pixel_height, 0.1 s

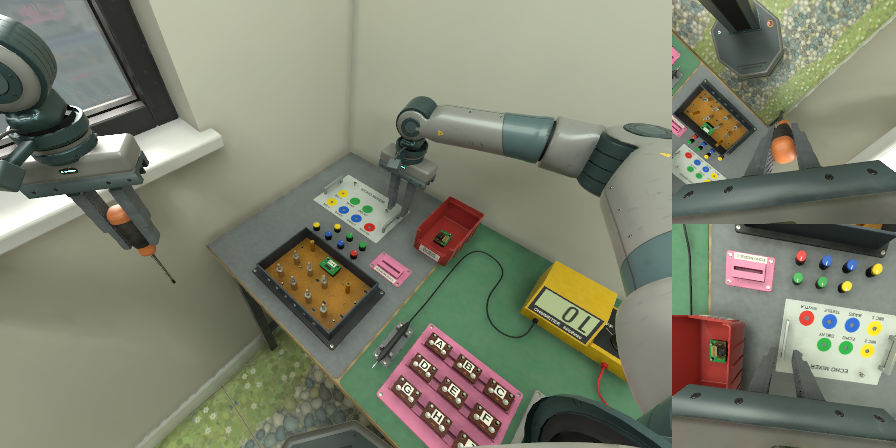R 167 575 558, 0 100 0, -73 0 69, 30. L -311 370 294, 0 100 0, -98 0 -21, 29. Base. Head -12 49. Camera 629, 0 75 66, 100 0 0

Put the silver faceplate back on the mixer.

R397209044 L138236259500500500471 B500500500 E500500
